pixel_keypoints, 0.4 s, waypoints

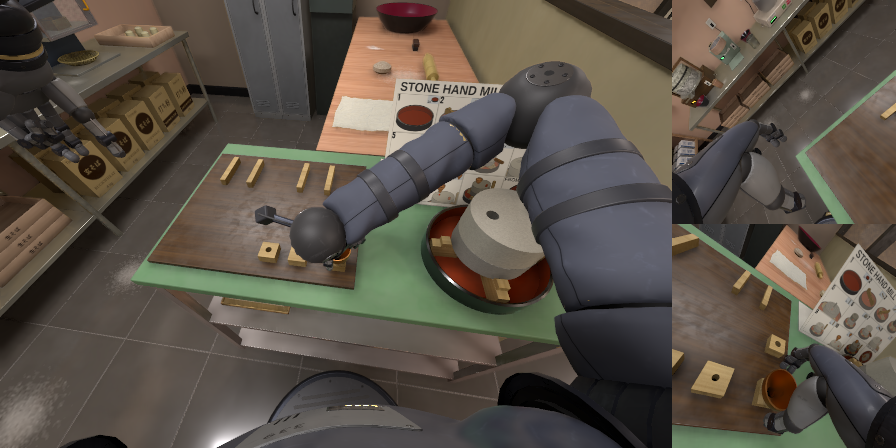R 4 56 537, 0 62 78, 39 -72 57, 68, tips 15 4 125, 24 87 125, 7 87 125, -10 40 66, -21 39 60. L -377 -115 380, 19 67 72, 95 6 -30, 81, tips 15 1 124, 24 -95 126, 6 -95 125, -10 -40 66, -21 -39 60. Base. Head -7 52. Camera 529, 0 -62 -78

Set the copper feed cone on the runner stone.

R501483500494557508507517493t500507500i500491500m500492500r500500500l500500500 L170257500281387498238390502t500500500i500500500m500500500r500500499l500500500 B500500500
